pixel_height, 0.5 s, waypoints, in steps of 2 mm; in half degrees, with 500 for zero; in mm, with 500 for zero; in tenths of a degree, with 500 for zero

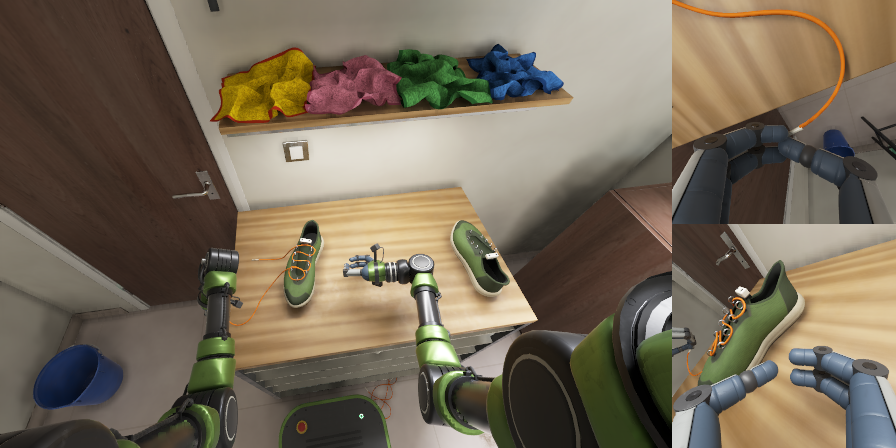R 39 823 449, -72 50 49, 69 41 59, 10, tips 0 -14 130, 12 13 131, -12 13 131. L -367 867 341, -19 96 23, -41 13 -90, 0, tips 0 3 128, 12 -5 131, -12 -3 131. Base. Camera 1787, 0 80 60, 100 0 0

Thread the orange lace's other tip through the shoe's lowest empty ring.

R347263481500500500501t500500500i500500500m500500500 L254279450462596495501t500497499i500503498m500503499 B500500500
